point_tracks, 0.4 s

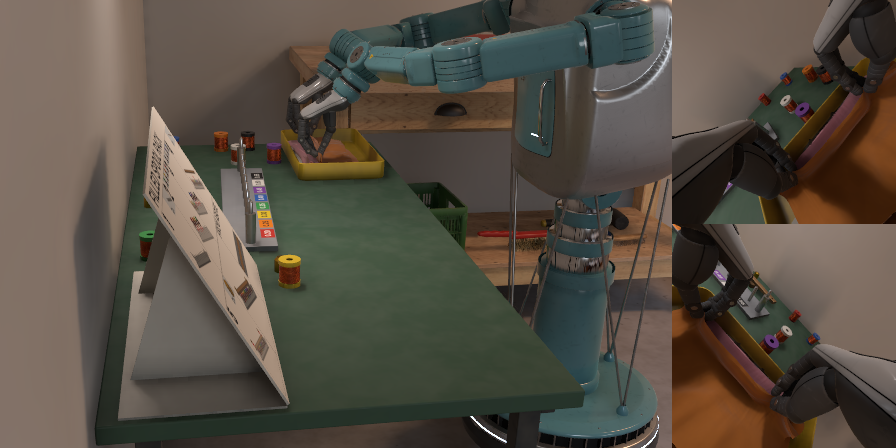R -72 -219 2022, -3 94 34, -95 8 -30, 0, tips 15 39 124, 22 53 125, 4 53 124. L -42 -162 1871, -2 94 34, 100 0 5, 0, tips 15 -40 124, 22 -53 125, 5 -52 125. Base. Camera 535, 3 -94 -34
0: (305.6, 80.5, 1.982)
1: (308.8, 130.7, 2.025)
2: (300.7, 131.1, 2.019)
3: (0.015, 0.039, 0.124)
4: (0.022, 0.053, 0.125)
5: (0.004, 0.053, 0.124)
10: (316.8, 95.2, 1.830)
11: (320.6, 149.4, 1.871)
12: (311.5, 149.4, 1.870)
13: (0.015, -0.040, 0.124)
14: (0.022, -0.053, 0.125)
15: (0.005, -0.052, 0.125)
base: (0.000, 0.000, 0.000)

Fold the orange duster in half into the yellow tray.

0: (305.4, 80.5, 1.982)
1: (308.5, 130.7, 2.026)
2: (300.5, 131.1, 2.019)
3: (0.016, 0.046, 0.121)
4: (0.020, 0.046, 0.123)
5: (0.004, 0.053, 0.123)
10: (317.8, 95.4, 1.831)
11: (321.6, 149.6, 1.873)
12: (312.3, 149.5, 1.871)
13: (0.016, -0.046, 0.121)
14: (0.020, -0.046, 0.123)
15: (0.005, -0.050, 0.123)
